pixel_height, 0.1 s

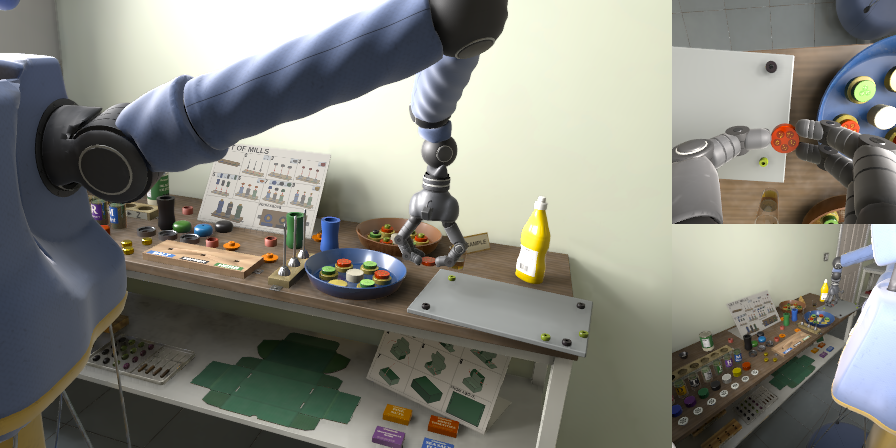R 237 494 1218, 1 100 0, -90 1 43, 28, tips 0 -26 159, 15 22 160, -15 25 160. Base. Camera 577, 1 32 95, 100 -5 0

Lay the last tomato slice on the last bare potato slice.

R402261083500502502496t500501500i500499500m500498499 B500500500
